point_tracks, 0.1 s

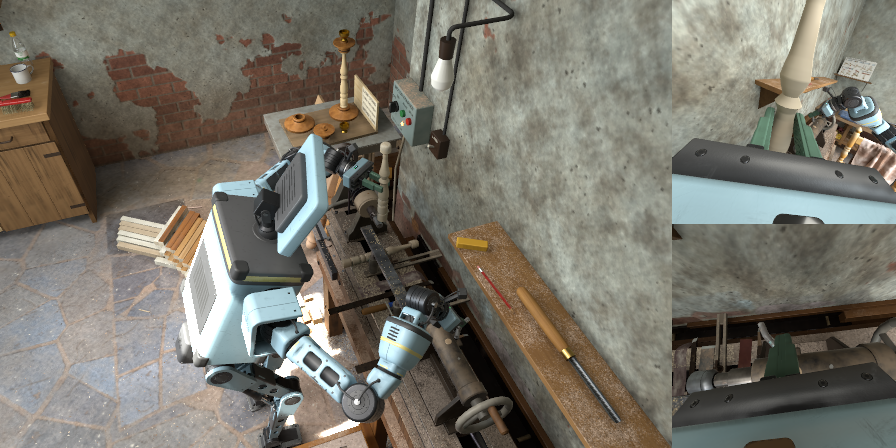R 366 288 1545, 65 40 65, 37 57 -73, 0. L 151 -124 1698, 79 43 -43, -61 59 -53, 27. Base. Camera 2450, -1 -69 -72
0: (438.7, 309.2, 1.467)
1: (458.0, 318.8, 1.553)
2: (461.8, 323.7, 1.538)
10: (351.7, 170.2, 1.750)
11: (377.6, 188.6, 1.685)
12: (385.9, 180.6, 1.710)
base: (0.000, 0.000, 0.000)

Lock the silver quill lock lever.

0: (437.2, 301.3, 1.501)
1: (455.8, 310.8, 1.587)
2: (459.4, 317.1, 1.571)
10: (351.8, 170.2, 1.749)
11: (380.1, 186.3, 1.692)
12: (383.6, 182.9, 1.703)
